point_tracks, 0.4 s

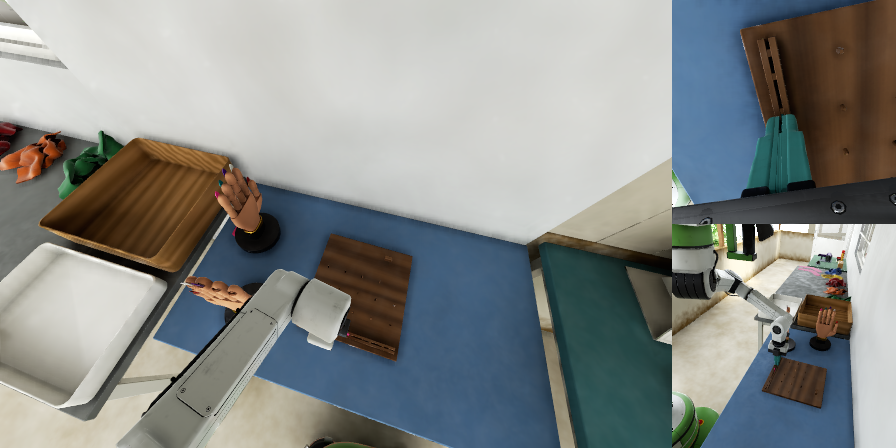R -18 251 545, 0 51 86, 31 -82 49, 1. Base. Head 10 59. Camera 1440, 0 -52 -86
0: (325.7, 318.7, 0.442)
1: (326.3, 330.5, 0.540)
2: (329.0, 321.6, 0.550)
base: (0.000, 0.000, 0.000)
head: (0.173, 1.029)

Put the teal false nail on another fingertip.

0: (321.3, 313.2, 0.392)
1: (322.9, 327.0, 0.491)
2: (325.8, 317.7, 0.500)
head: (0.171, 1.028)
